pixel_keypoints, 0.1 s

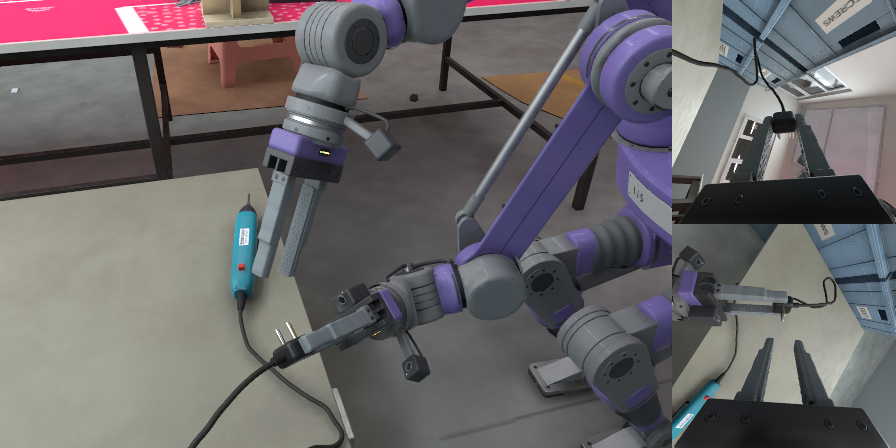R -63 42 616, -28 94 17, -59 -3 -81, 30. L -38 132 613, -62 14 -78, 63 -50 -59, 33. Camera 1026, 0 -83 -56

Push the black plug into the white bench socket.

R459349545444508543413506545 L540626499481687523471696494
